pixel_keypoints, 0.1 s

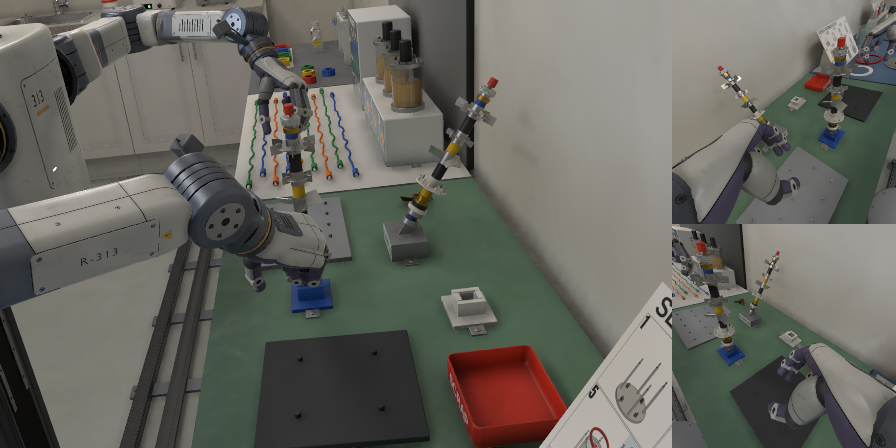R -69 64 828, -15 65 75, 87 -28 41, 40, tips 15 19 125, 24 74 125, 7 74 126, -10 40 66, -22 39 60. L -106 -182 1268, -7 99 8, -89 -10 44, 40, tips 15 -19 124, 24 -74 125, 6 -75 126, -10 -40 66, -21 -39 60. Camera 612, -9 -90 -43

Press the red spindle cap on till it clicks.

R453480500420587499467563501t500500500i500500500m500500500r500500500l500500500 L448276532428367526459368528t500500500i500500500m500500499r500500500l500500500
